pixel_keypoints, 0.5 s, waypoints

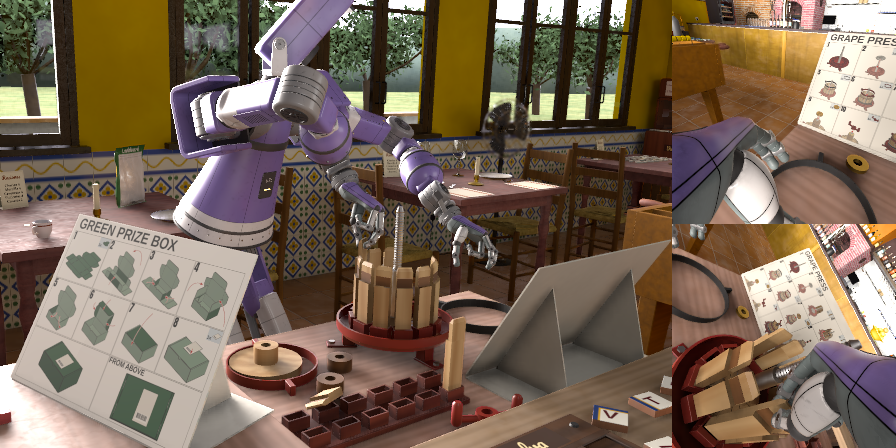R 64 43 1564, -14 98 -10, 93 10 -35, 2, tips 15 39 124, 22 56 125, 5 55 125, -10 35 63. L 362 102 1792, -8 92 -38, -100 -5 8, 68, tips 15 -5 125, 24 -88 125, 6 -88 125, -10 -41 65. Base. Camera 616, 3 -98 -22

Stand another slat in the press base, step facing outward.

R534464503523540503529541504t506539477i497480490m500481489r500500500 L635494500617555500654558500t500500500i500500500m500499500r500500500 B500500500
